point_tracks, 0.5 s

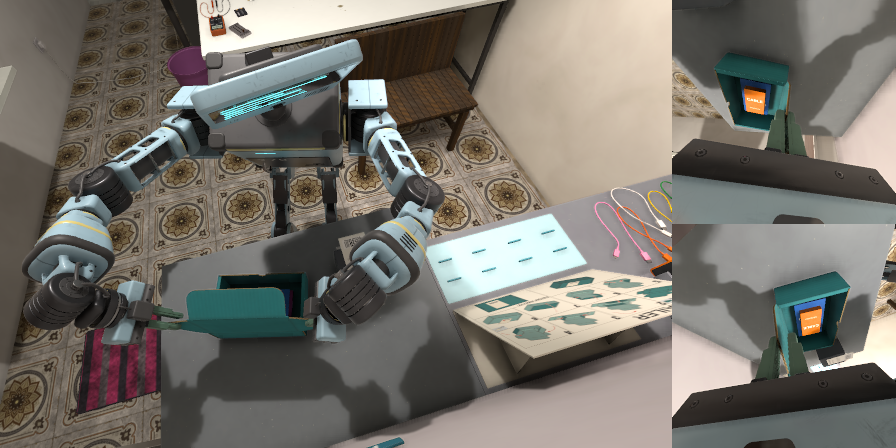R -347 209 675, 50 40 77, -2 -88 47, 12. L -51 203 663, -41 44 80, -1 87 -49, 2. Base. Camera 862, -4 -49 -87
0: (115.9, 309.8, 0.582)
1: (172.0, 327.9, 0.667)
2: (175.4, 312.4, 0.682)
10: (333.7, 305.9, 0.568)
11: (310.4, 324.4, 0.658)
12: (310.9, 313.9, 0.669)
base: (0.000, 0.000, 0.000)

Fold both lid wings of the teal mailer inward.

0: (115.8, 310.1, 0.582)
1: (172.7, 325.3, 0.670)
2: (174.8, 315.5, 0.679)
10: (333.8, 306.1, 0.568)
11: (310.4, 324.0, 0.659)
12: (310.9, 314.4, 0.668)
